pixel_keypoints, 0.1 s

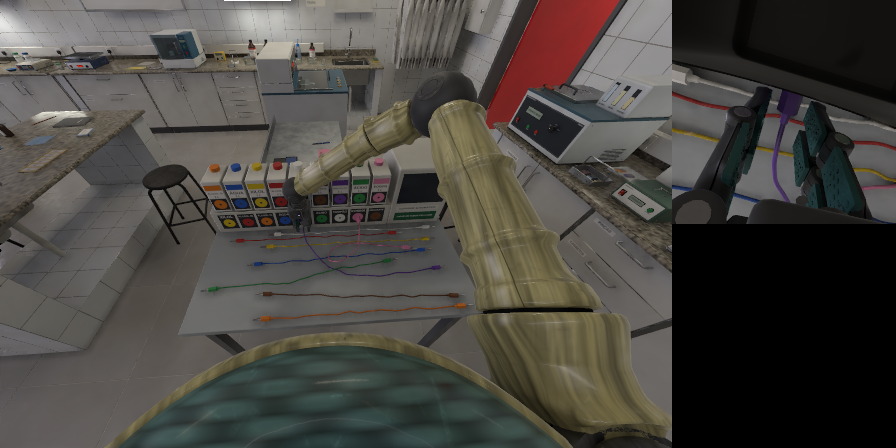R -140 4 951, -1 51 86, 100 -5 4, 32. Camera 776, 0 -67 -74

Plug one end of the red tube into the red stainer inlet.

R462475484459499486472499486
